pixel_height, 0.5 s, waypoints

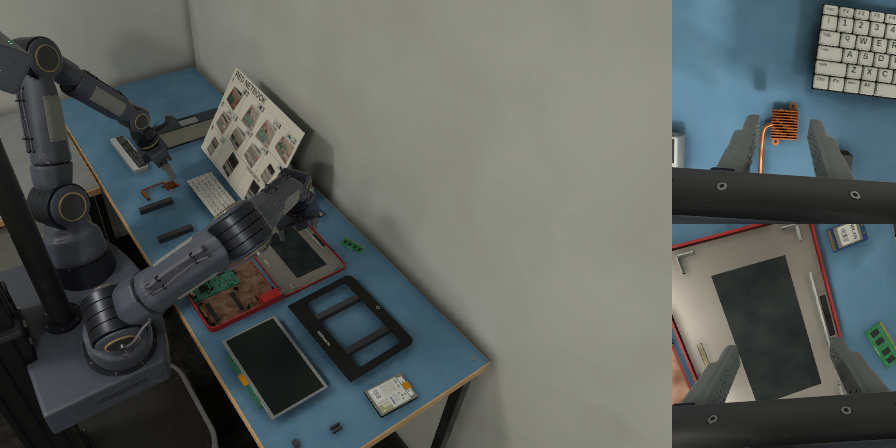R -49 1069 1110, 4 95 30, 91 -15 38, 82. L -457 1101 1382, 24 95 18, 60 0 -80, 44. Base. Camera 1160, 3 68 73, 100 -5 0

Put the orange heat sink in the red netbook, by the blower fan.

R329229083509567516500 L167170059 B500500500
